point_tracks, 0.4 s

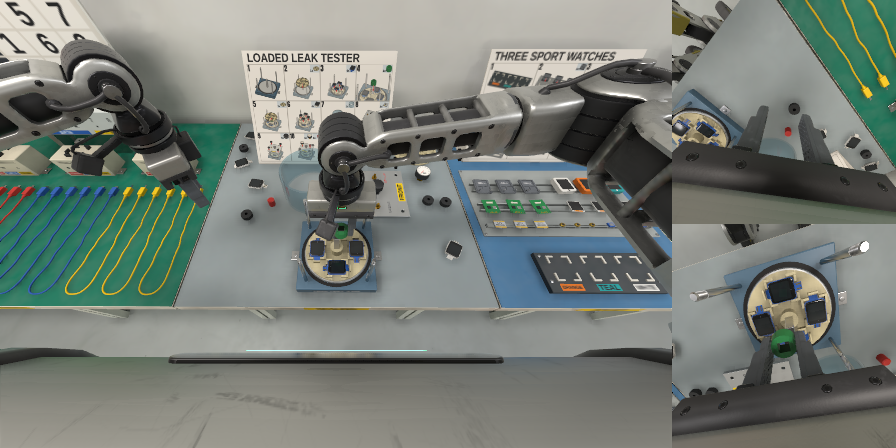R 11 11 464, 1 54 84, -100 -2 3, 28. L -273 -62 441, 1 53 85, -57 -69 44, 40. Base. Head 0 58. Camera 528, 0 -53 -85
0: (340.6, 189.7, 0.363)
1: (351.7, 228.4, 0.464)
2: (328.6, 228.0, 0.465)
10: (154.5, 140.2, 0.340)
11: (191.9, 182.5, 0.454)
12: (201.1, 201.6, 0.428)
base: (0.000, 0.000, 0.000)
head: (0.000, 1.011)

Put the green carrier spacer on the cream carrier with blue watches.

0: (335.5, 192.1, 0.364)
1: (340.6, 230.0, 0.465)
2: (330.9, 230.0, 0.465)
10: (144.7, 137.9, 0.341)
11: (181.9, 181.7, 0.454)
12: (195.7, 198.2, 0.431)
